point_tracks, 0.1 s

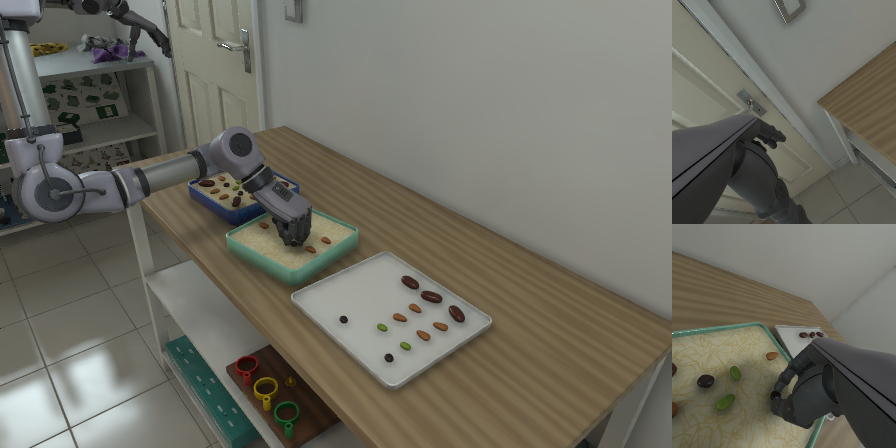R -87 34 1043, 0 86 51, 97 13 -22, 1, tips 16 35 124, 21 58 126, 5 43 71, -11 40 63, -27 38 57. L -577 -519 1576, -1 86 51, -80 30 -52, 96, tips 15 12 123, 26 -105 124, 5 -106 125, -16 -106 122, -40 -102 103. Base. Camera 613, 1 -86 -51
0: (290.2, 187.1, 0.982)
1: (287.7, 239.0, 1.046)
2: (297.5, 240.4, 1.041)
3: (0.016, 0.035, 0.124)
4: (0.021, 0.058, 0.126)
5: (0.005, 0.043, 0.071)
6: (-0.011, 0.040, 0.063)
7: (-0.027, 0.038, 0.057)
10: (141.0, 13.2, 1.515)
11: (129.2, 57.3, 1.546)
12: (166.4, 52.4, 1.606)
13: (0.015, 0.012, 0.123)
14: (0.026, -0.105, 0.124)
15: (0.005, -0.106, 0.125)
16: (-0.016, -0.106, 0.122)
17: (-0.040, -0.102, 0.103)
base: (0.000, 0.000, 0.000)

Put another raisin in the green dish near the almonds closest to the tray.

0: (290.2, 188.1, 0.983)
1: (287.5, 239.8, 1.047)
2: (297.7, 241.3, 1.042)
3: (0.016, 0.034, 0.124)
4: (0.021, 0.059, 0.126)
5: (0.005, 0.043, 0.070)
10: (141.0, 13.1, 1.515)
11: (129.3, 57.2, 1.546)
12: (166.5, 52.4, 1.606)
